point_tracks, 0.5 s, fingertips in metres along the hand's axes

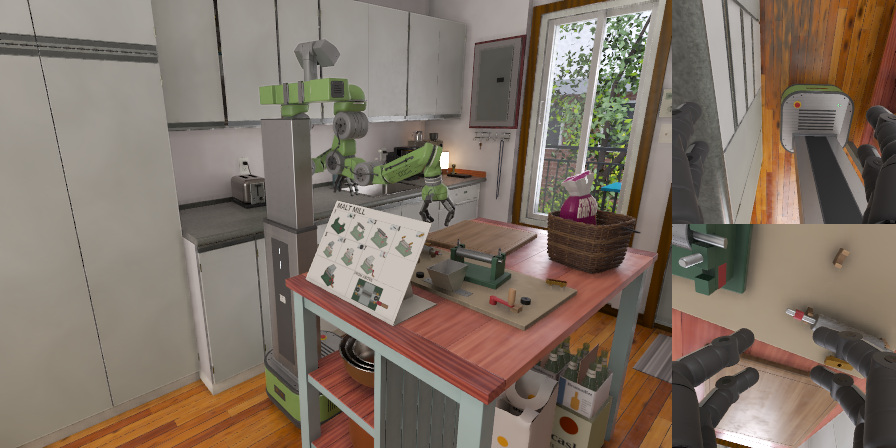R 382 -12 1454, 22 89 40, -87 0 49, 46, tips 19 -31 146, 18 31 146, -18 30 147, -18 -30 146. L 55 -183 2224, 2 96 27, 64 20 -74, 126, tips 18 74 147, 18 -74 147, -18 -74 147, -18 74 147. Base. Camera 566, -2 -96 -27
0: (433.9, 190.0, 1.407)
1: (446.9, 219.8, 1.438)
2: (429.1, 219.9, 1.470)
3 thumb: (0.019, -0.031, 0.146)
4 index: (0.018, 0.031, 0.146)
5 middle: (-0.018, 0.030, 0.147)
6 ring: (-0.018, -0.030, 0.146)
10: (344.5, 169.6, 2.191)
11: (353.5, 192.5, 2.170)
12: (336.5, 189.0, 2.278)
13 thumb: (0.018, 0.074, 0.147)
14 index: (0.018, -0.074, 0.147)
15 middle: (-0.018, -0.074, 0.147)
16 ring: (-0.018, 0.074, 0.147)
base: (0.000, 0.000, 0.000)

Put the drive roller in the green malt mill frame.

0: (421.1, 188.3, 1.456)
1: (434.9, 213.4, 1.509)
2: (418.9, 219.0, 1.507)
5 middle: (-0.018, 0.031, 0.146)
10: (344.4, 169.5, 2.192)
11: (353.5, 192.4, 2.170)
12: (336.5, 189.0, 2.278)
